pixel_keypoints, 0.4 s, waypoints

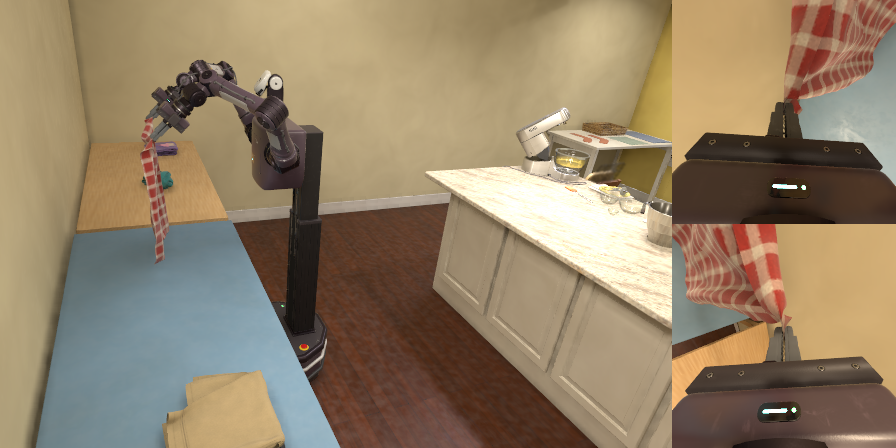R -759 -432 1905, -71 71 3, -59 -57 -57, 2. L -653 -315 1679, -71 71 3, 59 57 57, 2. Base. Camera 1846, 8 -90 -42

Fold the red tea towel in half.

R335310500316342498313340502 L342333500320369498317367502 B500500500
